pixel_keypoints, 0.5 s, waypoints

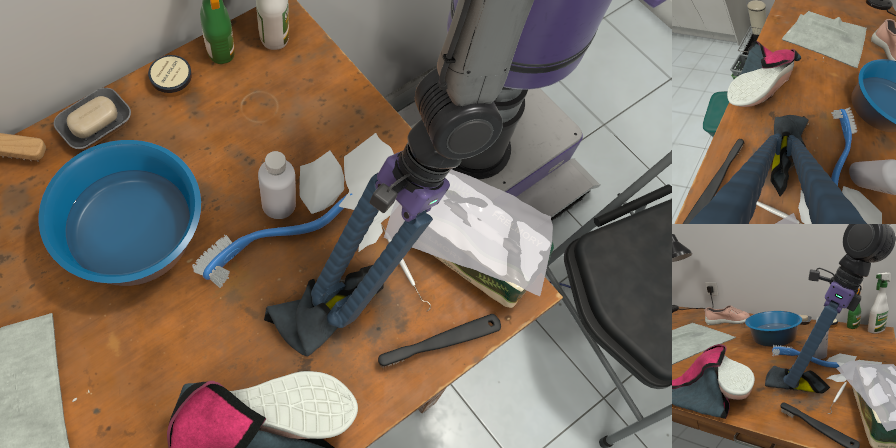R 0 121 1178, -35 62 70, -63 -71 31, 10. Camera 1153, 3 -43 -90

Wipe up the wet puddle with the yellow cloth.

R528550506504626506494608504
